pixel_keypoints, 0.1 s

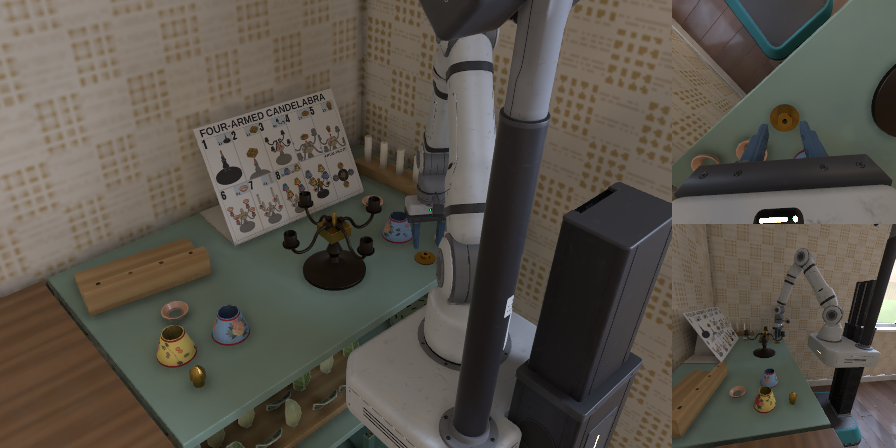R 218 42 1492, 1 82 57, -99 7 -9, 44. Base. Camera 928, -1 -83 -56

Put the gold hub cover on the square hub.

R591475511600536510576539511 B500500500
